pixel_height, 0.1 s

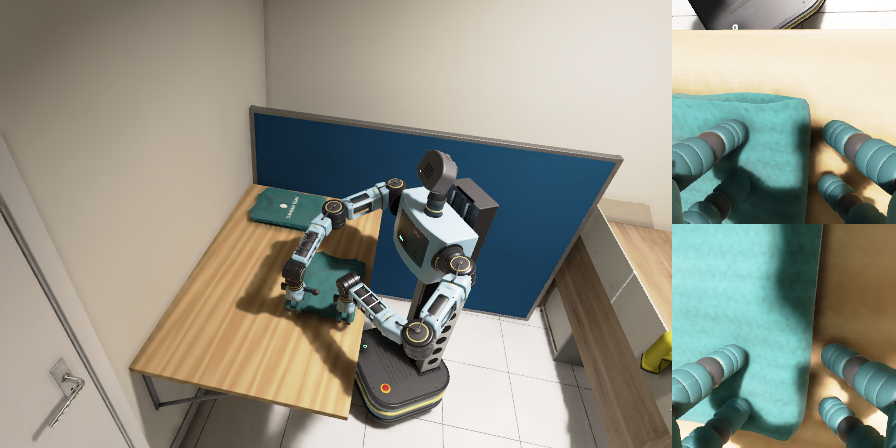R -56 1228 1035, 4 98 20, -18 20 -96, 43, tips 19 -30 131, 19 29 131, -19 30 131, -19 -30 131. L 133 1229 992, 4 98 20, -18 20 -96, 43, tips 19 30 131, 19 -30 131, -19 -30 131, -19 29 131. Base. Camera 1259, 5 62 78, 100 -8 0

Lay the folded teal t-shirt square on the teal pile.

R295303026500500500501t500500500i500500500m500501500r500500500 L344314025501500500501t500500500i500500500m500500500r500500500
